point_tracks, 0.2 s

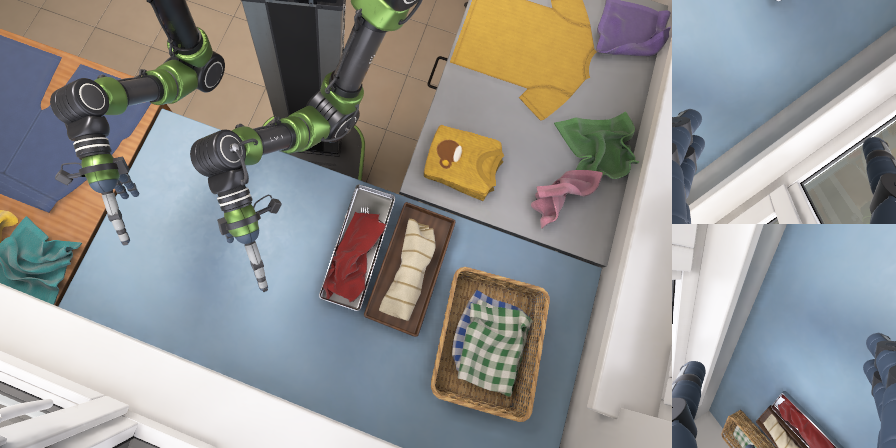R -445 -22 920, 7 71 70, -26 -67 70, 126, tips 0 -75 146, 12 74 147, -12 74 147. L -183 72 900, -3 68 73, 51 64 -57, 126, tips 0 75 146, 12 -74 147, -12 -74 147. Base. Camera 1268, 1 -23 -97
0: (99.9, 167.4, 0.835)
1: (122.9, 236.1, 0.869)
2: (127.9, 191.3, 0.971)
3: (0.000, -0.075, 0.146)
4: (0.012, 0.074, 0.147)
5: (-0.012, 0.074, 0.147)
10: (239.8, 217.6, 0.813)
11: (261.7, 282.7, 0.859)
12: (233.9, 234.4, 0.942)
13: (0.000, 0.075, 0.146)
14: (0.012, -0.074, 0.147)
15: (-0.012, -0.074, 0.147)
base: (0.000, 0.000, 0.000)

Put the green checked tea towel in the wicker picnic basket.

done
